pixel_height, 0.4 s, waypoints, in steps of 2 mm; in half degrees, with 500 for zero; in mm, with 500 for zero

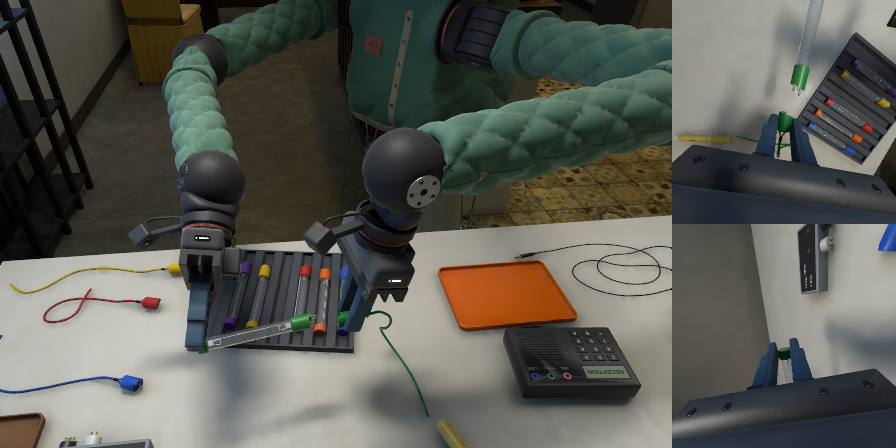R -161 467 380, 1 49 -87, -17 86 48, 17. L 22 471 425, -25 97 -8, -30 0 95, 18. Camera 1457, 0 61 79, 100 -1 0

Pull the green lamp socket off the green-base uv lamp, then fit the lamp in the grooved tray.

R197329491512480517483 L329360451500500500482
